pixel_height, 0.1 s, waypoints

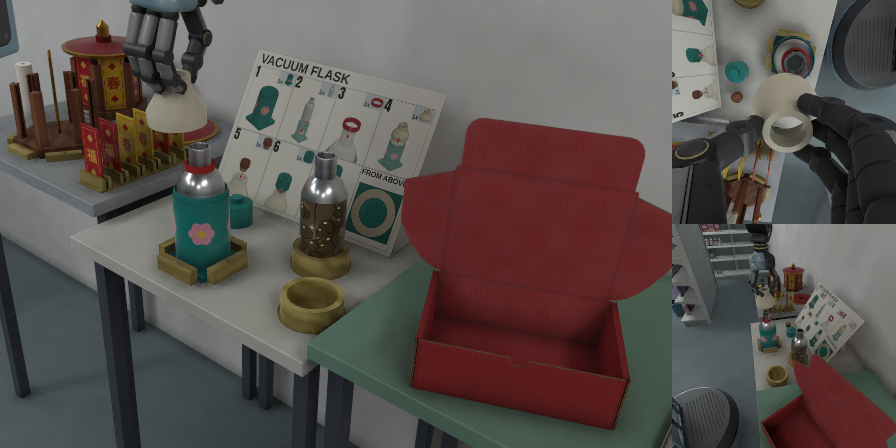R -240 336 1119, 0 100 0, -51 0 -86, 46, tips 0 -32 175, 30 22 177, 0 38 179, -30 22 177. Camera 622, 3 47 88, 100 -6 0

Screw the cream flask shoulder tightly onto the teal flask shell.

R193079289499500500485t500523492i500492497m500478495r500493497
